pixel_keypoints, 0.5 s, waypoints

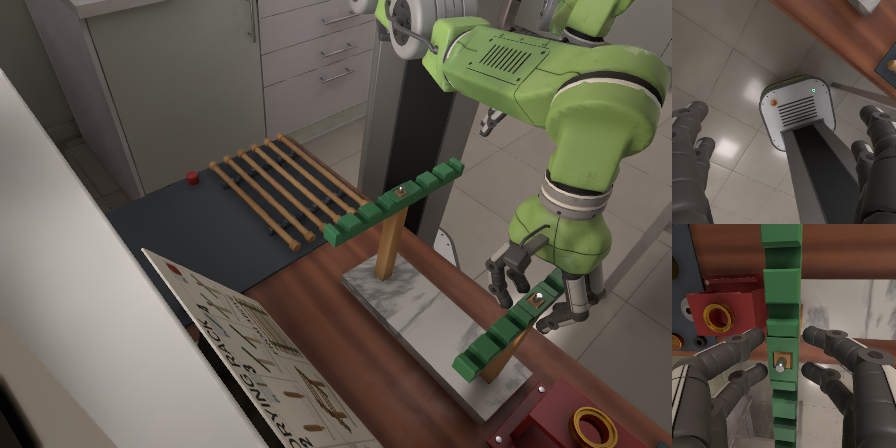R 236 94 535, 4 77 64, -64 -46 61, 32, tips 18 -24 146, 18 24 147, -18 24 147, -18 -24 146. L 334 -150 778, -18 73 66, -94 -32 10, 126, tips 18 74 147, 18 -74 147, -18 -74 147, -18 74 147. Base. Camera 652, 5 -69 -72

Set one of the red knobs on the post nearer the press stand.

R731480468725622469680582476t500499500i500501500m500501500r500499500 L725272500649351500731389500 B500500500
